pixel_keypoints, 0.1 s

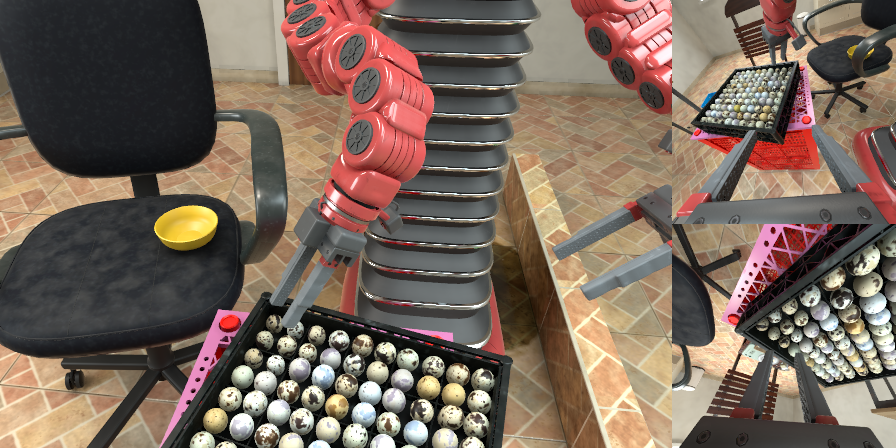R -63 104 644, -50 81 31, 43 54 -72, 30. L 290 53 615, -81 51 28, 3 -43 90, 80. Camera 1278, 0 -79 -61

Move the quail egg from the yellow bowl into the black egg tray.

R500461500442549518466610483 L838488500724535500757599500
